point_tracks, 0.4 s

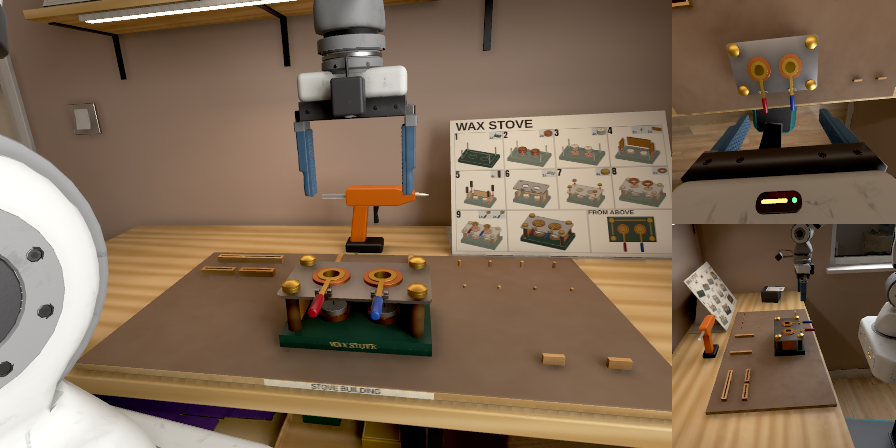R 25 -46 456, 6 95 30, 98 0 -20, 100. Base. Camera 329, -6 -95 -30
0: (351.5, 70.3, 0.420)
1: (305.9, 183.9, 0.468)
2: (410.5, 181.6, 0.444)
base: (0.000, 0.000, 0.000)

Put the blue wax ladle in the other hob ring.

done
